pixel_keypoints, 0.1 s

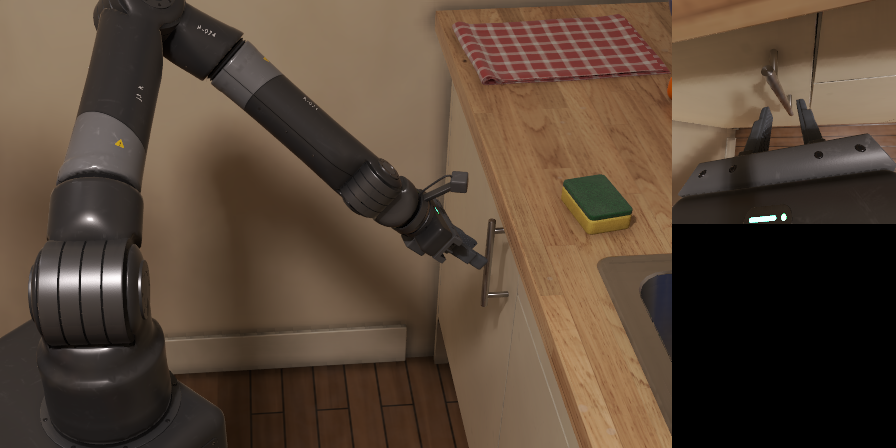R 211 43 1647, 72 43 54, 24 57 -79, 36. Camera 1260, -1 -81 -59

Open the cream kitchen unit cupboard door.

R590498510637533507648566507
